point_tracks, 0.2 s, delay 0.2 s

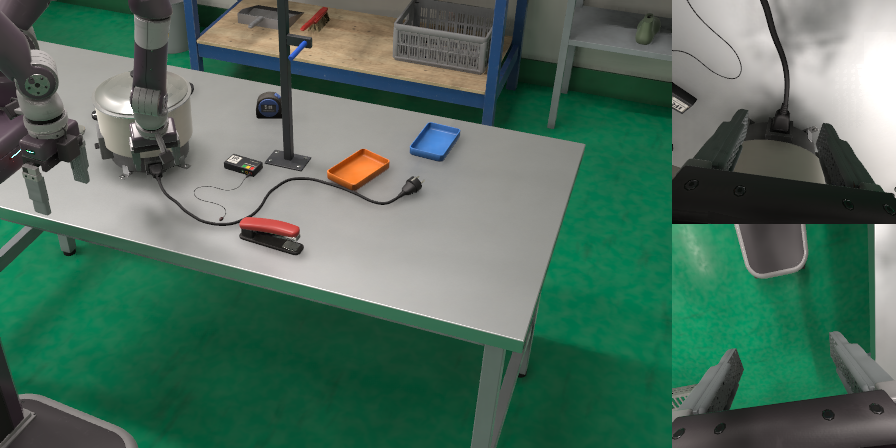R -474 -58 1560, 0 80 60, 43 -55 72, 94. L -403 -143 2028, -10 50 86, -96 17 -21, 75. Base. Camera 2028, 0 -80 -61
0: (47.7, 130.2, 1.487)
1: (39.2, 207.3, 1.519)
2: (81.7, 173.1, 1.601)
10: (151.9, 127.7, 1.924)
11: (134.8, 162.7, 2.018)
12: (177.1, 156.0, 2.037)
base: (0.000, 0.000, 0.000)

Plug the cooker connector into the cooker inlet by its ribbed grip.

0: (47.6, 130.0, 1.487)
1: (39.1, 207.2, 1.519)
2: (81.7, 172.9, 1.601)
10: (151.6, 122.6, 1.900)
11: (134.0, 158.3, 1.993)
12: (176.9, 151.7, 2.013)
